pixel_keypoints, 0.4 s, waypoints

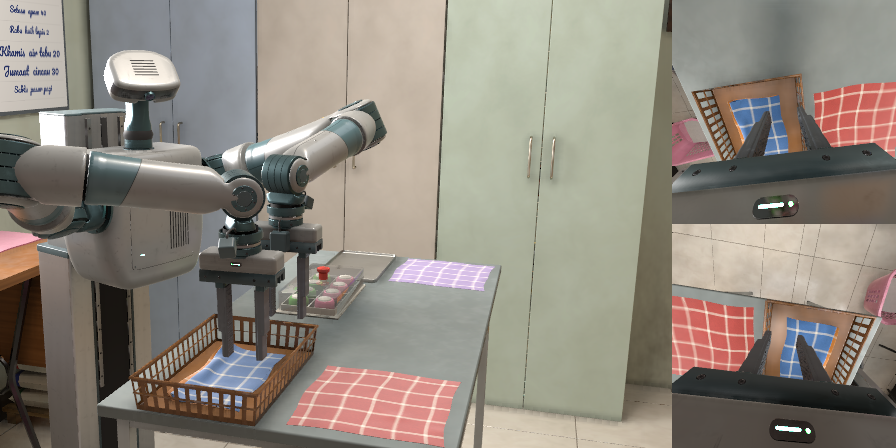R -149 205 1242, 0 97 23, -96 -6 26, 47. L -94 163 1438, -1 98 19, 96 6 -26, 49. Base. Camera 569, 2 -98 -21

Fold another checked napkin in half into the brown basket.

R509622464530733464486725466 L539568469555665470519659470 B500500500
